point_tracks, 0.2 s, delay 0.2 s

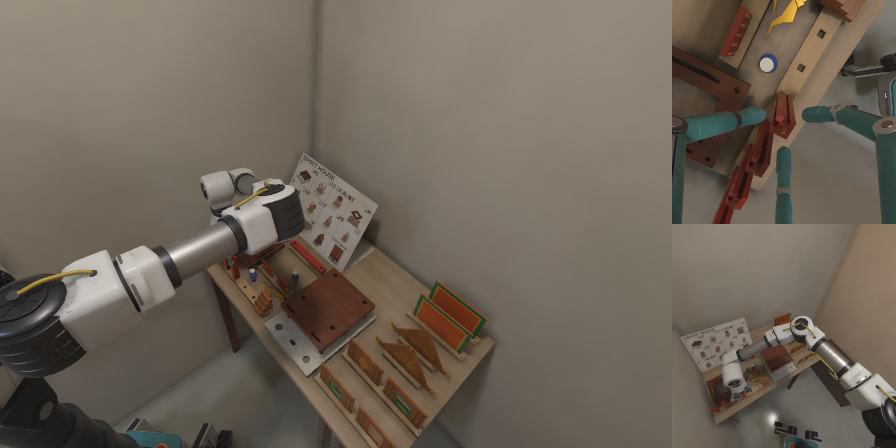R -350 107 1153, -7 72 69, -74 43 -52, 42, tips 0 -28 199, 23 14 200, -24 14 200. Base. Camera 1037, 7 -72 -69
0: (225.3, 229.6, 1.069)
1: (238.9, 250.4, 1.169)
2: (222.4, 259.2, 1.136)
3: (0.000, -0.028, 0.199)
4: (0.023, 0.014, 0.200)
5: (-0.024, 0.014, 0.200)
base: (0.000, 0.000, 0.000)

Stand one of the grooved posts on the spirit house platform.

0: (226.1, 233.6, 1.080)
1: (239.5, 253.7, 1.180)
2: (223.2, 262.6, 1.148)
4: (0.024, 0.014, 0.199)
5: (-0.023, 0.014, 0.199)
